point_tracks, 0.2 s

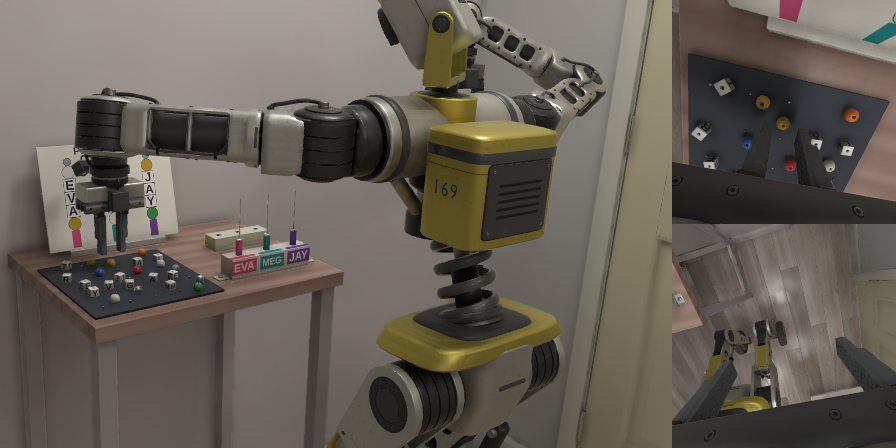R 232 -200 1549, -6 96 28, 79 -13 60, 110. L -411 41 1416, -6 96 28, 77 -14 62, 25. Base. Camera 501, 6 -96 -28
0: (456.8, 62.4, 1.516)
1: (427.3, 124.9, 1.510)
2: (472.9, 121.7, 1.588)
10: (109.0, 181.7, 1.382)
11: (122.3, 243.6, 1.430)
12: (98.7, 247.4, 1.401)
base: (0.000, 0.000, 0.000)

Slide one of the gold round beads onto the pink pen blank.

0: (456.8, 62.4, 1.516)
1: (427.4, 124.9, 1.510)
2: (472.9, 121.7, 1.588)
10: (108.4, 182.4, 1.383)
11: (121.5, 244.2, 1.431)
12: (97.9, 248.0, 1.402)
